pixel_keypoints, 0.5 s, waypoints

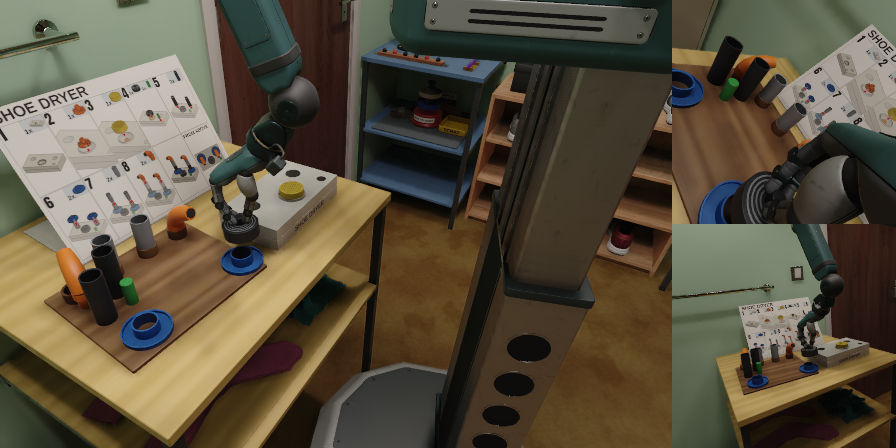R -170 -14 811, 3 82 58, -98 -9 18, 6, tips 15 37 124, 25 56 126, 6 60 125. Base. Camera 577, 2 -81 -59

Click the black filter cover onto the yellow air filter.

R435327622448417604441414610t503525489i497487495m499486494
